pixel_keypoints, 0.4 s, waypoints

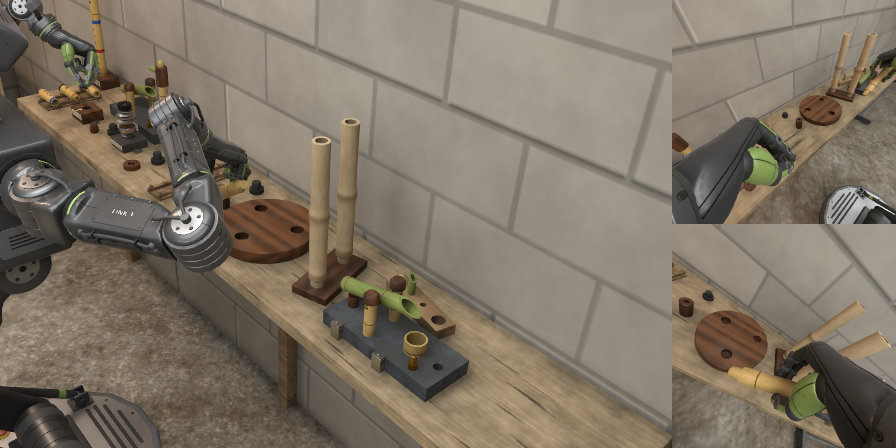R -225 -73 1465, 0 84 54, 79 -32 52, 21, tips 14 28 124, 24 64 125, 6 64 125, -10 43 56, -22 42 51. L -612 -343 1740, 14 99 5, -94 15 -31, 0, tips 15 -41 124, 23 -50 125, 6 -49 125, -10 -42 60, -22 -40 55. Base. Camera 971, 4 -85 -53

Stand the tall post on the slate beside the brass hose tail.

R410383461414472456426466451t501517496i499492497m500492497r500500500l501500500 L241215500t500498499i499502499m500501500r500500500l500500500 B500500500
